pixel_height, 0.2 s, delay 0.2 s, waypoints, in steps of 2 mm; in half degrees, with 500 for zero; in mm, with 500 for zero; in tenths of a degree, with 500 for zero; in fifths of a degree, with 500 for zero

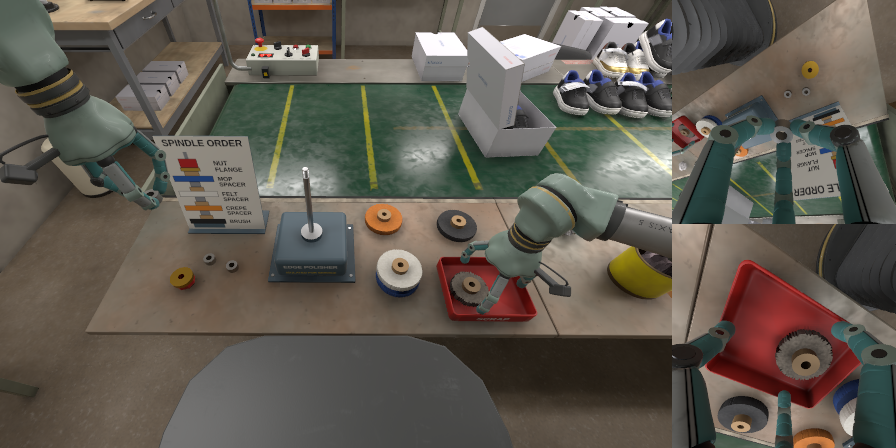R 327 555 300, 0 100 0, -100 0 1, 120, tips 0 -68 147, 58 34 147, -59 35 147. L -293 321 328, 17 99 0, -99 17 -1, 19, tips 0 17 145, 17 -10 145, -14 -8 144. Base. Head 0 50. Camera 1384, 0 77 64, 100 0 0

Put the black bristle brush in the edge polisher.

R496244445500500501503t500499500i502501499m499500500 L148193532500500500486t501496499i477508486m518502491 B500500500 E500499
